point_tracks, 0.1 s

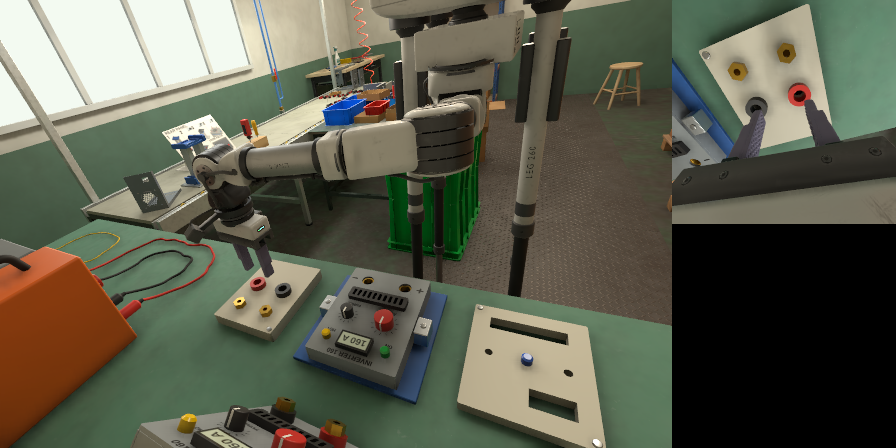R -163 89 664, 18 84 51, -82 -15 55, 51. Camera 468, -17 -85 -50
0: (237.4, 216.8, 0.603)
1: (268.8, 269.8, 0.645)
2: (245.5, 262.1, 0.683)

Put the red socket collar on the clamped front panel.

0: (232.0, 219.4, 0.619)
1: (263.0, 270.8, 0.661)
2: (240.2, 263.5, 0.699)
